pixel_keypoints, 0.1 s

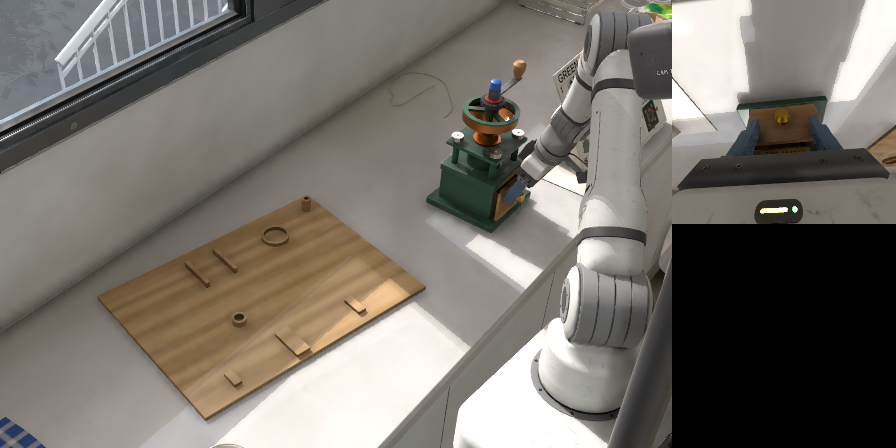R 391 -73 1915, -31 57 76, -63 47 -62, 70. Base. Camera 1233, 2 -77 -64

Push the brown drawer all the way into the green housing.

R708395500 B500500500
